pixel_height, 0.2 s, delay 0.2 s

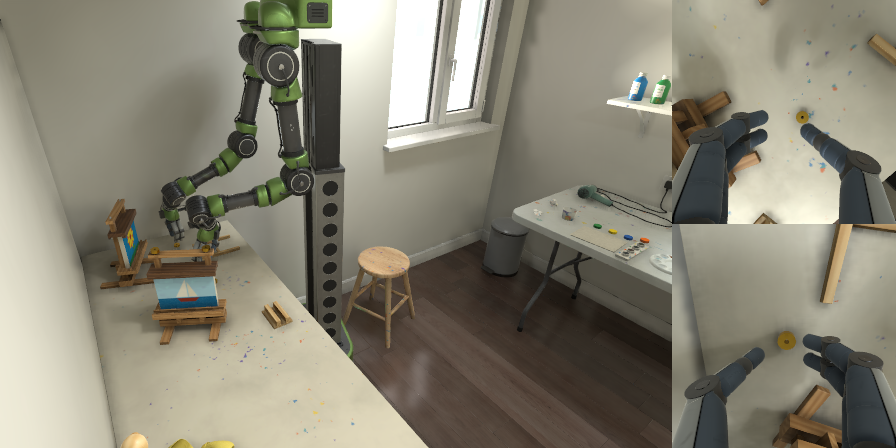R -689 901 1558, 0 100 0, 70 0 -71, 42, tips 0 -30 146, 12 29 147, -12 29 147. L -470 829 1270, -25 97 -3, 41 13 90, 35, tips 0 27 145, 12 -25 147, -12 -25 147. Base. Camera 955, 1 47 88, 100 -1 0

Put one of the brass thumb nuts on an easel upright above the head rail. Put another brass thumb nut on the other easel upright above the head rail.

R174235054500500500499t500500500i500500500m500500500 L211268061506481472501t500500500i500501499m500501499 B500500500
